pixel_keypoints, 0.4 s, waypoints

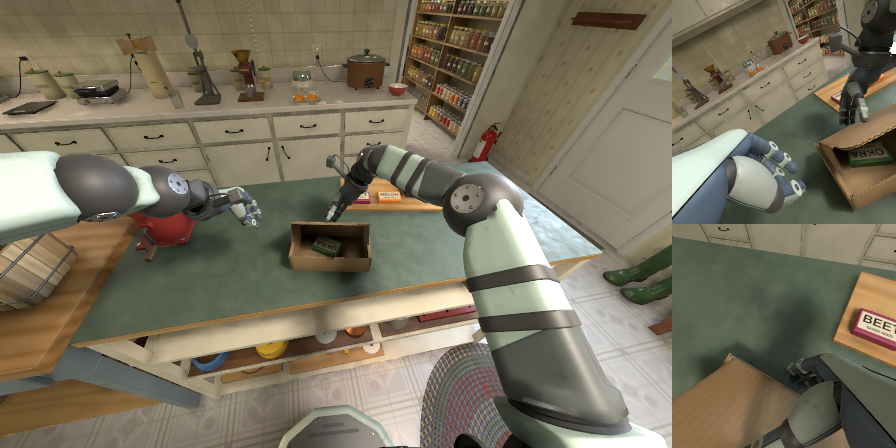R -22 -19 649, -54 84 6, -3 -8 100, 81, tips 13 -9 103, 18 89 104, 4 89 105, -10 87 102. L -177 -8 491, 36 62 70, 13 71 -69, 1, tips 14 -29 104, 18 -50 105, 4 -34 91, -9 -35 91. Base. Camera 545, 0 -71 -71

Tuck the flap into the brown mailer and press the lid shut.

R516438506494491496494490497t500502501i500498501m500497500r500500500 L418403474444484458448478447t500500500i500500500m500502497r500502498 B500500500
